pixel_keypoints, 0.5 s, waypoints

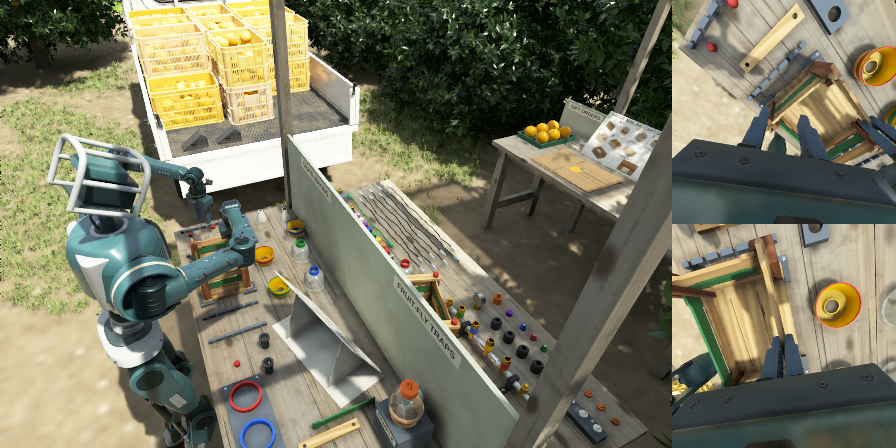R -413 82 1770, -9 67 74, 91 -24 33, 5. L -557 -22 1809, 0 79 61, 85 32 -42, 40. Base. Camera 1297, 0 -79 -61

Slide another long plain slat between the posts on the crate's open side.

R399515519400543519403542517 L363456500 B500500500
